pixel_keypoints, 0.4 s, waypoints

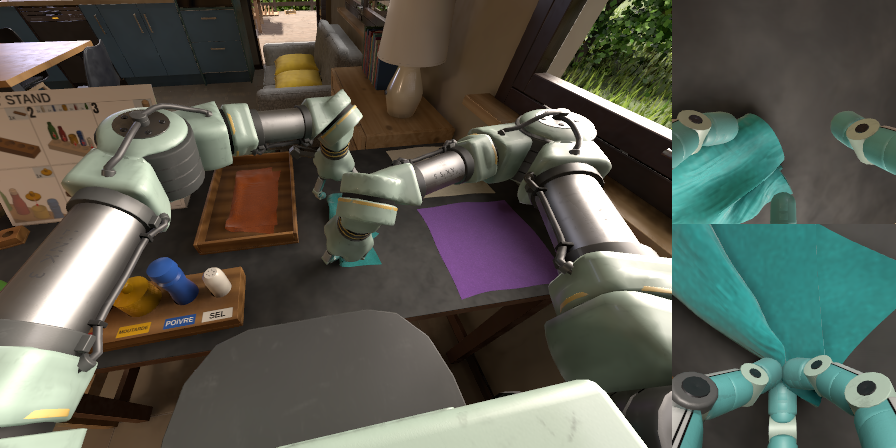R 8 64 544, -15 41 90, 16 91 -39, 2, tips 0 -10 147, 8 3 146, -8 4 146. L -9 -108 661, -4 34 94, -35 -89 30, 65, tips 0 41 147, 35 -20 146, -35 -21 147. Base. Head -10 48. Camera 478, 0 -66 -75

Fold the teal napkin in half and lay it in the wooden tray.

R514511500502537498504547502t500501500i496500498m504498498 L499404517491421515501465511t500500500i500500500m500500500 B500500500 E500500
